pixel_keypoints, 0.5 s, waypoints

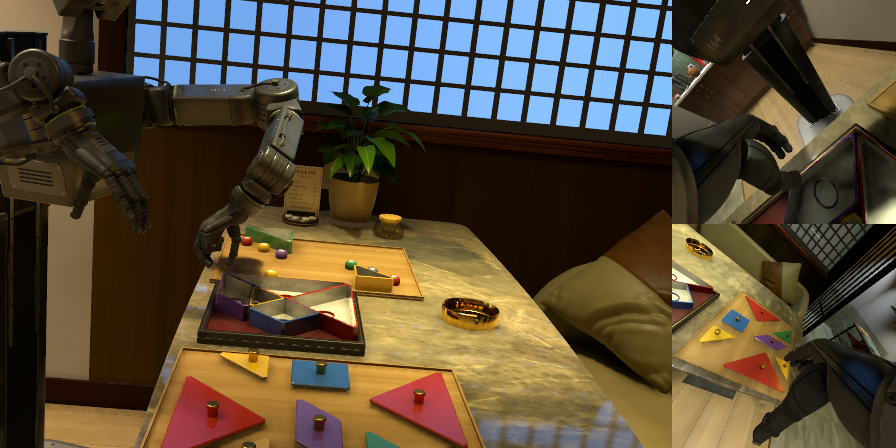R -303 -8 1096, -10 97 24, 97 15 -20, 81, tips 13 -10 103, 18 89 104, 3 90 105, -11 90 102, -24 88 86. L -219 69 1530, -3 97 23, 100 3 1, 24, tips 13 -21 104, 20 -58 105, 5 -58 105, -8 -34 55, -18 -33 50. Base. Camera 539, 10 -97 -23

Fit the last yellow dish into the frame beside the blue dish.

R278357501241481501309496501 L383457500397552500370551500t500501500i500500500m500500500l500500501 B501497502
